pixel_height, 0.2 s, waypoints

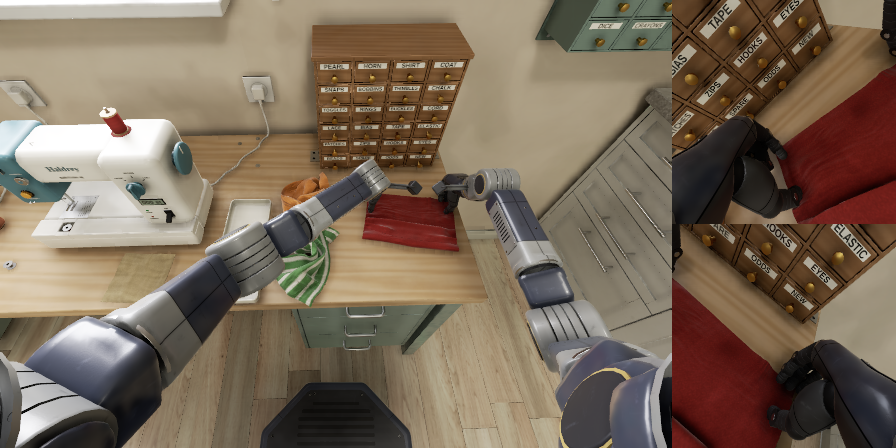R 310 662 529, 0 100 0, -3 0 100, 28, tips 15 25 124, 21 69 125, 4 68 125, -13 69 122, -27 72 109. L 102 662 539, 1 100 1, -14 1 -99, 22, tips 15 -21 125, 14 -73 126, 7 -44 74, -10 -40 66, -22 -40 59. Base. Head 0 55. Camera 904, 0 82 57, 100 0 0

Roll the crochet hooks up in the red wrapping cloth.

R444204239499500500498t500503500i500499500m500499500r500494500l500494500 L371201241500500500483t501486497i502515497m500500497r500500497l501500498 B500500500
